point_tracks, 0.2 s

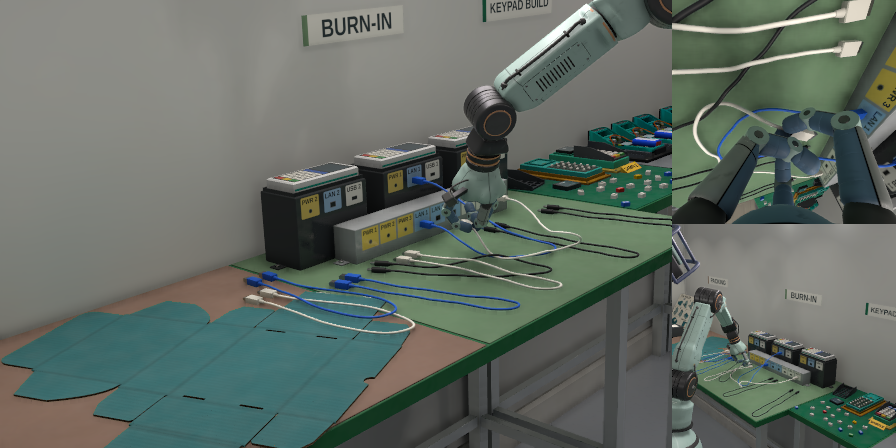R 254 16 1687, -3 82 58, -28 -56 78, 14, tips 0 27 99, 9 2 129, -8 3 130. Base. Camera 1338, -6 -96 -27
0: (479.2, 177.0, 1.618)
1: (474.7, 236.7, 1.674)
2: (467.6, 226.5, 1.700)
3: (0.000, 0.027, 0.099)
4: (0.009, 0.002, 0.129)
5: (-0.008, 0.003, 0.130)
base: (0.000, 0.000, 0.000)

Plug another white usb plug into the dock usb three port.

0: (490.2, 154.3, 1.635)
1: (484.7, 212.4, 1.695)
2: (479.8, 206.8, 1.710)
4: (0.002, 0.002, 0.125)
5: (-0.001, 0.002, 0.126)
